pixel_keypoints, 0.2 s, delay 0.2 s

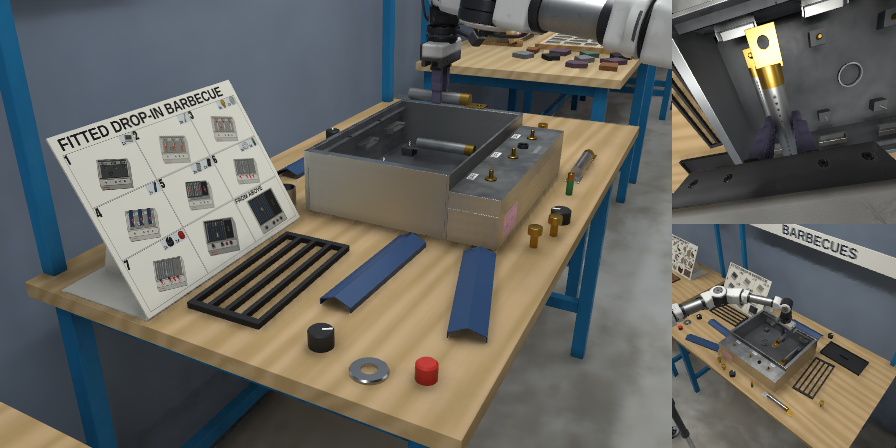R 229 -282 1465, 2 91 42, -51 37 -78, 24. Base. Camera 543, -2 -91 -42

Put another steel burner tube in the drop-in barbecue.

R590251462589334457585338469 B500500500
